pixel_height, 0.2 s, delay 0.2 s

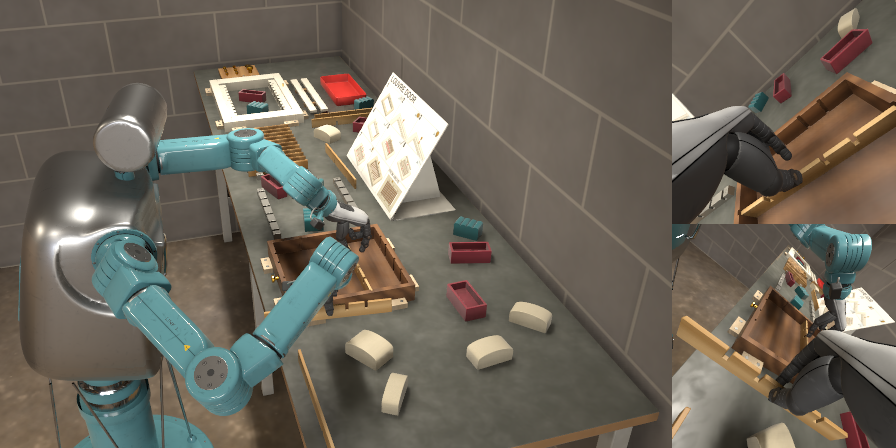R -28 880 1128, 2 100 6, -3 -6 100, 0, tips 15 38 124, 16 54 125, 7 44 63. L 31 913 1390, 7 100 3, -93 8 -35, 7, tips 15 -31 125, 15 -63 126, 6 -42 70. Base. Camera 978, -1 52 86, 100 2 0

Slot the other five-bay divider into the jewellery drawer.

R324291098499455499501t501509497i502491496m500500500 L351224071500499500501t500500500i500500500m500499503 B500500500
